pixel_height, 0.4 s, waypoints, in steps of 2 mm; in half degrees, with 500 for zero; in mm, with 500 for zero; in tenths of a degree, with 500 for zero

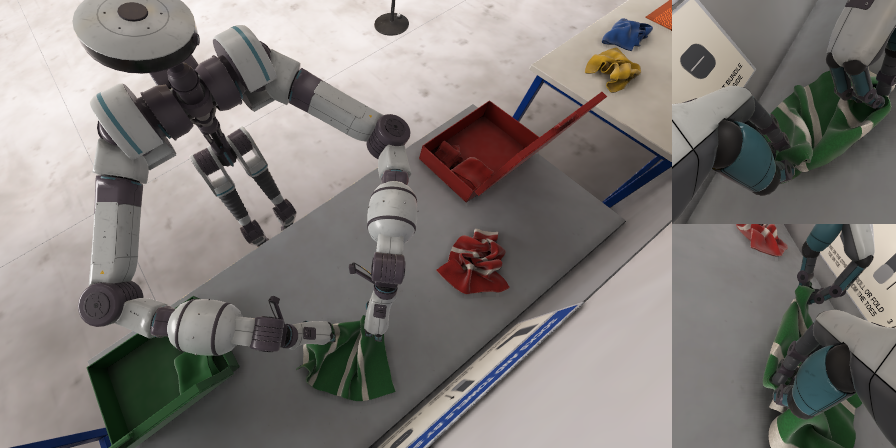R -132 1108 119, 0 100 1, 100 0 -1, 0, tips 22 49 152, 31 68 154, 6 65 153. L 45 1061 148, 1 100 1, 14 -1 99, 0, tips 22 -50 152, 30 -73 153, 6 -69 154. Base. Camera 1988, -6 90 42, 100 7 0

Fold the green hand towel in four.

R319333440t504529487i498481492m500492496 L374321454500500500499t503474488i499516494m501510495 B500500500
